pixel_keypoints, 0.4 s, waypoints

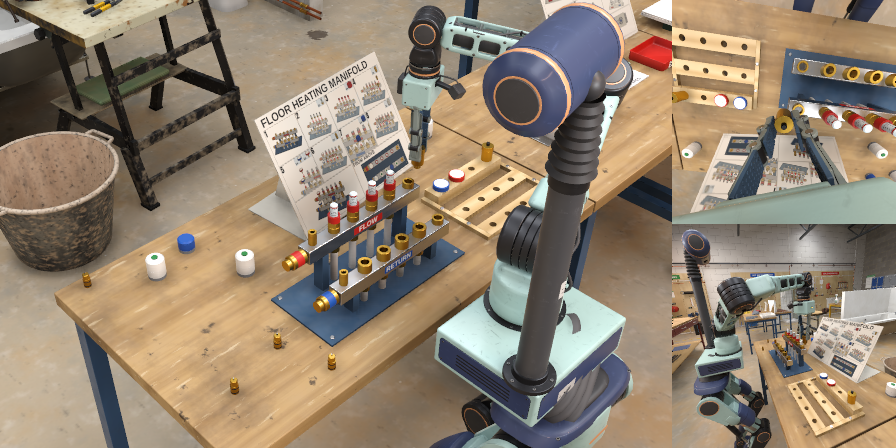R 178 -166 1870, 0 78 62, -39 57 -72, 28. Base. Camera 1253, 0 -78 -62

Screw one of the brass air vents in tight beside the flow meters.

R575325493573394487571402498
